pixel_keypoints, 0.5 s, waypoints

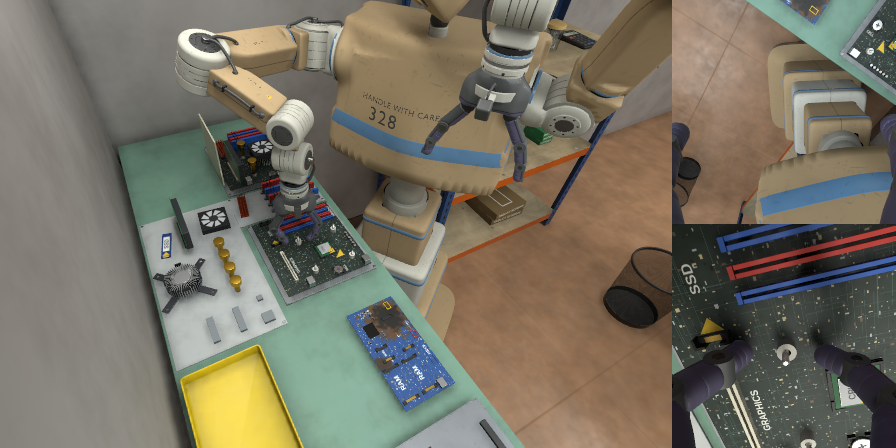R -93 33 937, -3 71 71, 97 -14 18, 42, tips 0 -30 146, 0 29 147. L 220 -104 631, -3 70 71, -89 -34 30, 126, tips 0 75 146, 0 -74 147. Base. Camera 719, 3 -70 -71

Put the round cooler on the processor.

R451453472430517468478505480t500473500i500528500 L658298500 B500500500
